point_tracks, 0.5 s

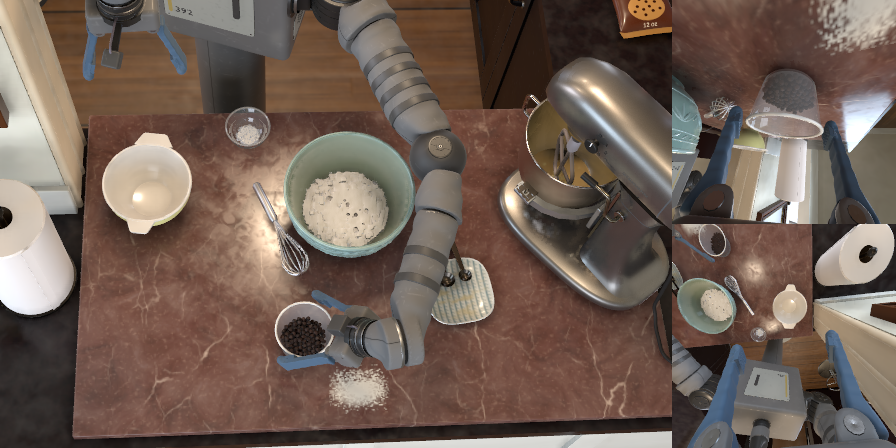R -307 -242 1583, -6 41 91, -99 8 -10, 124. L -59 192 1877, -65 0 76, -43 82 -38, 124. Camera 2782, 6 -41 -91
0: (123.7, 18.2, 1.473)
1: (181.3, 61.4, 1.590)
2: (86.1, 67.5, 1.576)
10: (346.4, 334.4, 1.786)
11: (284.6, 363.4, 1.850)
12: (320.0, 295.4, 1.904)

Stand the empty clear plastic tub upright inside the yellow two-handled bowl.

0: (123.8, 18.2, 1.473)
1: (181.4, 61.4, 1.590)
2: (86.1, 67.5, 1.576)
10: (355.4, 341.6, 1.806)
11: (284.5, 363.2, 1.849)
12: (318.8, 295.0, 1.905)
